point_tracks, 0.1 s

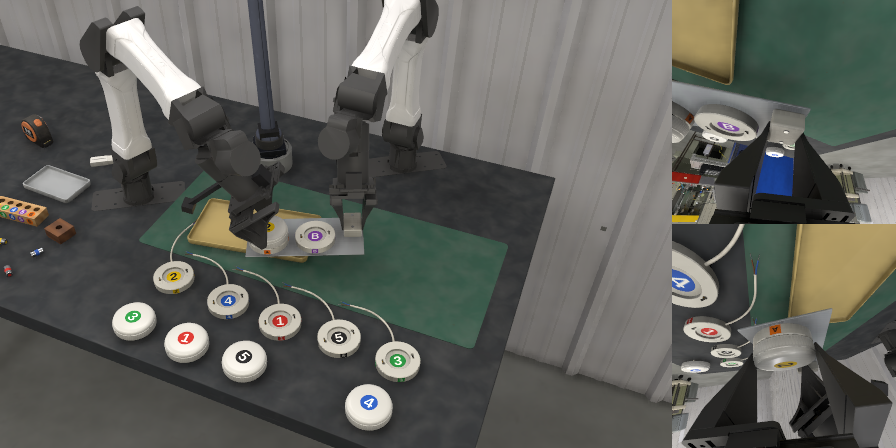R -136 11 1258, 60 60 54, 3 -69 73, 75. L 32 0 1283, 1 97 24, 100 -1 0, 34. Camera 944, 0 -75 -67
0: (217.4, 188.5, 1.194)
1: (258.9, 246.8, 1.223)
2: (264.7, 211.5, 1.292)
10: (351.6, 160.1, 1.254)
11: (365.7, 222.7, 1.283)
12: (337.5, 222.9, 1.283)

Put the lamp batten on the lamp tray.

0: (217.1, 188.8, 1.192)
1: (258.5, 247.4, 1.221)
2: (264.4, 212.3, 1.290)
10: (351.4, 160.2, 1.254)
11: (362.7, 222.8, 1.283)
12: (339.8, 223.0, 1.282)
